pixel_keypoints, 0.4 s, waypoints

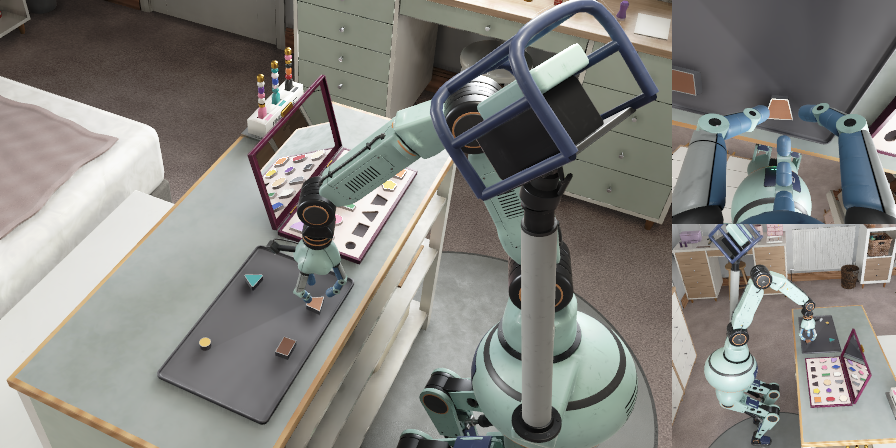R -42 139 1618, -3 72 70, 61 -54 58, 39, tips 0 -28 146, 24 14 146, -24 14 147. Base. Camera 1272, 2 -72 -69

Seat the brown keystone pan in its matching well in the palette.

R479542498470611499486591496t500500500i500500500m500500500 B500500500
